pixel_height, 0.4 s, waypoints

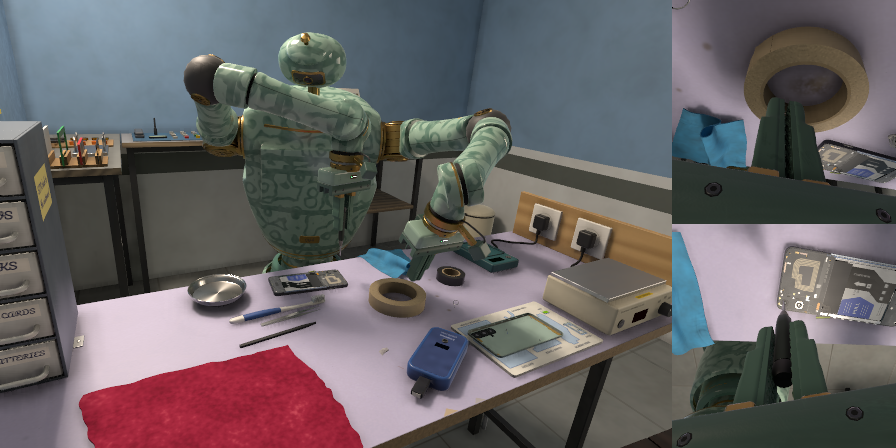R 27 293 813, -1 100 -1, -74 -1 -67, 11. L 171 349 705, -19 94 30, -88 -2 -47, 2. Base. Camera 419, 2 34 94, 100 -5 0

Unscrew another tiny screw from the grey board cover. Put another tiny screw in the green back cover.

R340223126499599499489 L466288067472499485503 B500500500
